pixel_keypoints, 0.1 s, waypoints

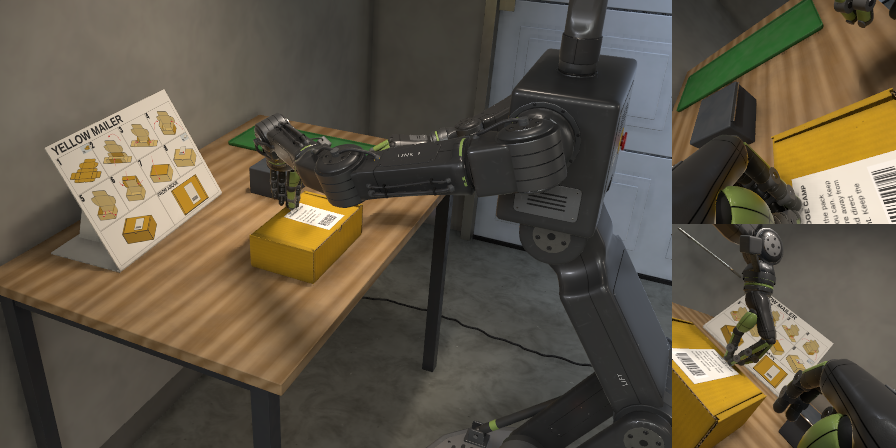R 109 -114 1710, -58 71 40, -81 -52 -26, 40, tips 15 19 124, 23 74 125, 6 75 125, -10 40 66, -21 39 60. L -98 -49 1664, -1 92 40, -15 39 -91, 0, tips 15 -40 125, 21 -51 126, 4 -50 125, -13 -51 122, -27 -53 109. Base. Camera 1655, 1 -88 -48

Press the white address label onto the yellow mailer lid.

R577370500556438501534414500t500500500i500500500m500500500r500500500l500500498 L456394501455471501457466501t501495499i499503499m500502499r500499499l500500500 B500500500
